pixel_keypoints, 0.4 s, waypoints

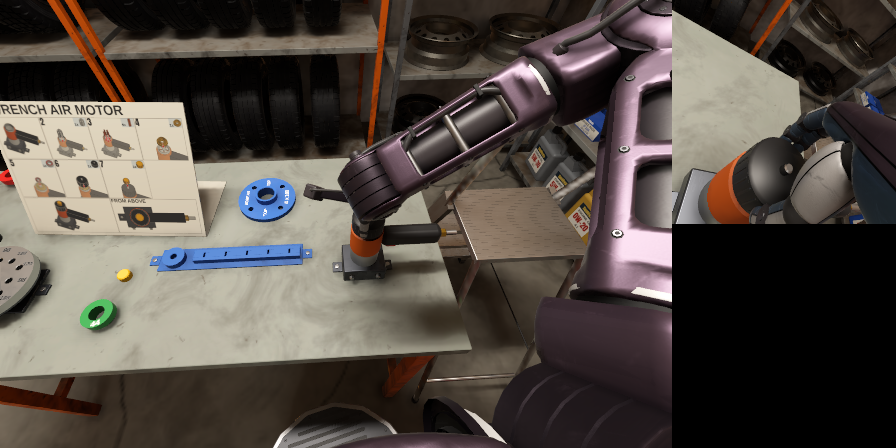R 60 -8 526, -2 62 79, 36 -73 58, 52, tips 12 8 105, 20 73 105, 5 72 105, -9 36 47, -18 35 43. Base. Camera 583, 0 -61 -79

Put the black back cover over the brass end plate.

R539417493517499524546485470t503518498i499489500m500491499r501499500l500500500 B500500500
